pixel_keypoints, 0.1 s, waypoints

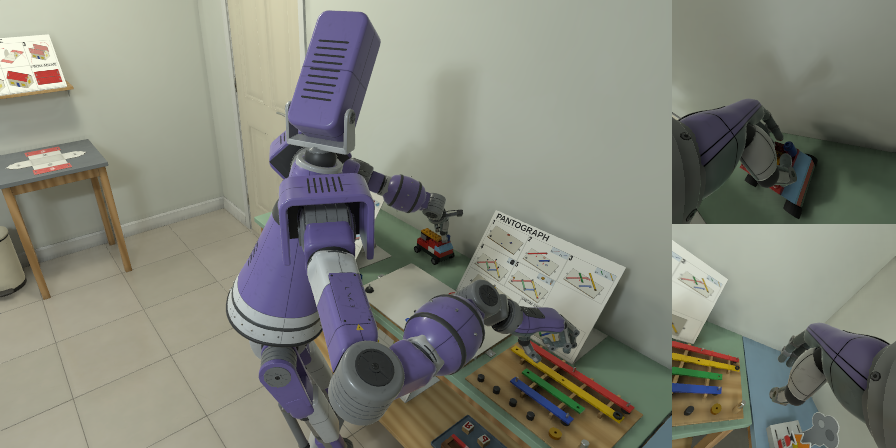R 428 254 957, 42 82 40, 90 -42 -8, 42, tips 15 18 124, 24 75 125, 6 76 125, -10 40 66. L 406 52 1774, 21 86 47, -22 51 -83, 14, tips 17 -26 107, 17 -66 108, 7 -43 74, -10 -40 66. Base. Camera 981, -1 -87 -48

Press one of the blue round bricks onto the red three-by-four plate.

R696620499696697500727677500t500500500i500500500m500499500r500500500 L605472493609518496609513491t500499500m500500500r500499499 B500500500
